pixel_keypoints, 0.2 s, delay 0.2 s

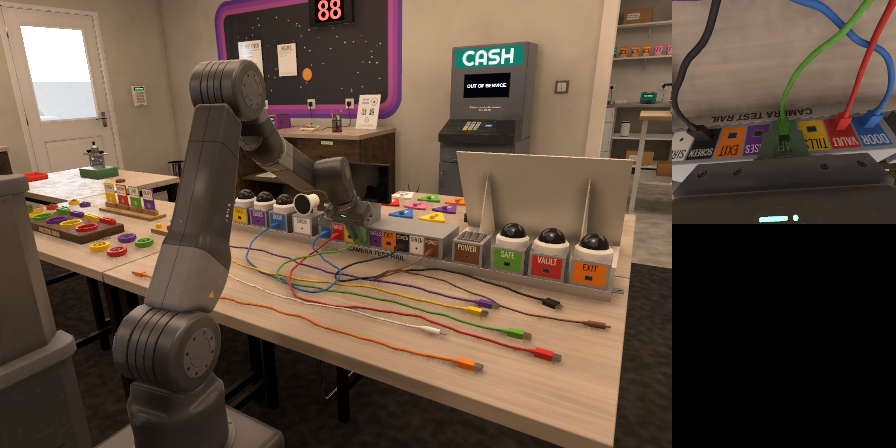R 63 36 1230, 30 70 65, -83 -14 54, 14. Base. Camera 453, -3 -96 -29

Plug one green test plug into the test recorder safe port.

R509471499529521496515516502 B500500500
